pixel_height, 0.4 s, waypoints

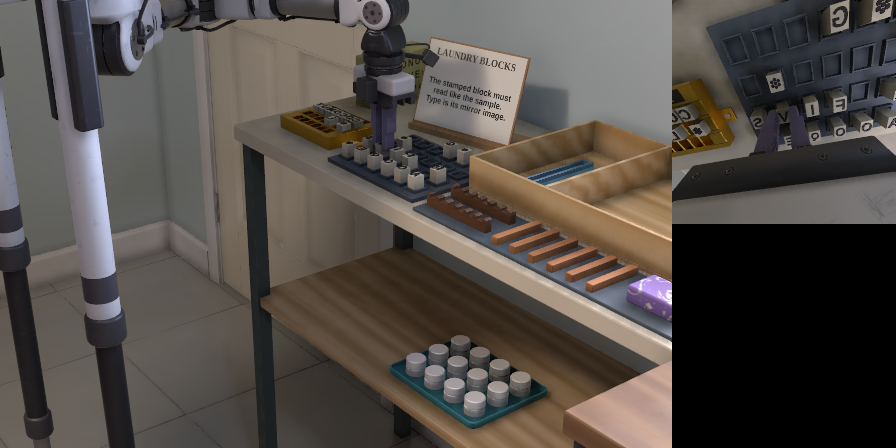R 69 650 1780, 0 100 -1, 57 -1 -82, 15. Base. Camera 690, -1 41 91, 100 2 0

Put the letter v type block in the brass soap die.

R382129058501500499485 B500500500
